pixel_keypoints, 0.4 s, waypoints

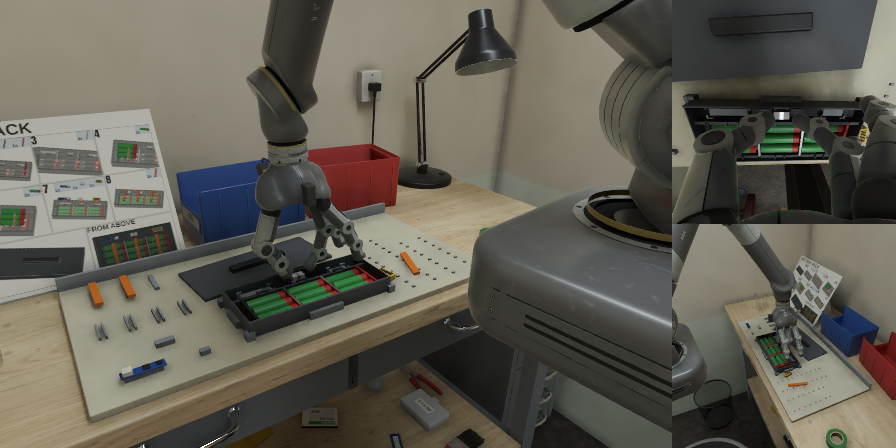R -63 63 818, 5 91 42, 84 -26 47, 22, tips 0 -24 176, 30 100 173, 0 21 178, -30 100 173. Base. Camera 436, 1 -92 -39

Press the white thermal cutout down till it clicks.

R462444505460551508484537509t500500500i500521487m500500500r500521487 B500500500
